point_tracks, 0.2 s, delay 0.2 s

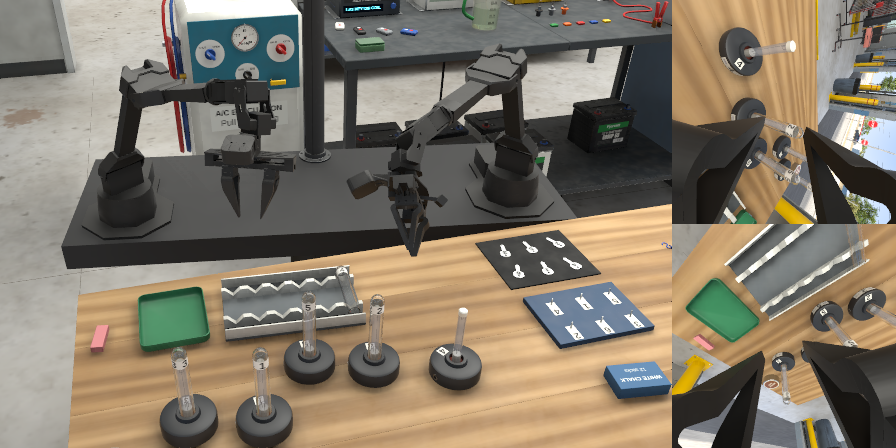R -148 -21 1166, -5 96 26, 99 8 -9, 37. L 127 39 1159, -5 94 -33, -27 -33 -91, 38. Camera 1713, 1 -84 -55
0: (250.3, 141.1, 1.135)
1: (232.7, 209.3, 1.168)
2: (265.2, 211.8, 1.163)
10: (409.8, 180.9, 1.198)
11: (406.1, 240.5, 1.133)
12: (411.7, 250.5, 1.185)

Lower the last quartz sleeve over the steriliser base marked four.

0: (245.5, 138.2, 1.128)
1: (228.0, 206.8, 1.162)
2: (260.5, 209.4, 1.156)
10: (393.4, 183.3, 1.226)
11: (396.8, 246.2, 1.174)
12: (385.8, 251.0, 1.229)
